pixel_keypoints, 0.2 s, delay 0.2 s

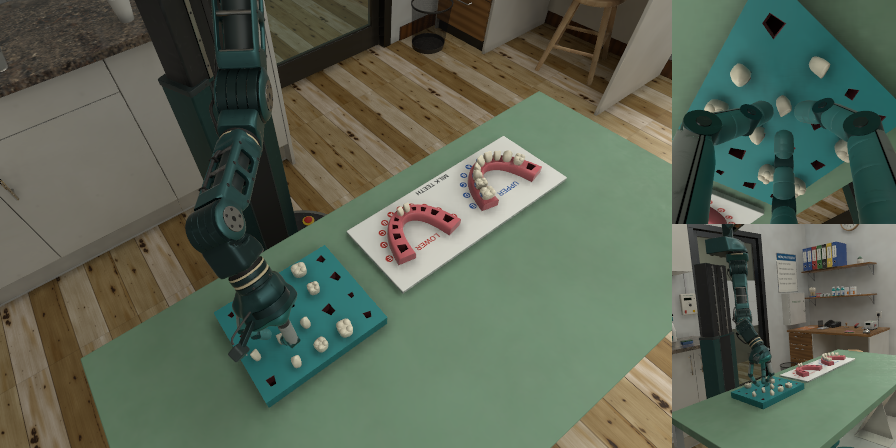R -102 184 761, 8 61 79, -68 -54 49, 22, tips 0 -20 153, 17 10 152, -17 10 153. Base. Camera 776, -7 -62 -78

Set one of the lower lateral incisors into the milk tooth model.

R431620534452679528435653531t500500500i500500500m499501500 B500500500
